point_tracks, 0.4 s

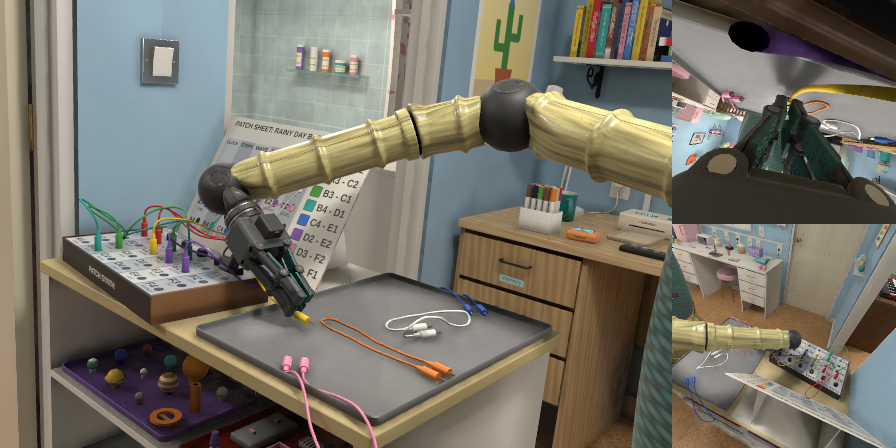R -61 111 1032, 53 73 -42, 70 -11 71, 6. Base. Camera 1217, 8 -97 -23
0: (256.1, 237.4, 1.082)
1: (288.3, 298.0, 1.023)
2: (300.8, 294.8, 1.041)
base: (0.000, 0.000, 0.000)

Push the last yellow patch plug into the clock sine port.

0: (253.9, 151.1, 1.051)
1: (279.9, 219.2, 1.012)
2: (289.8, 217.8, 1.026)
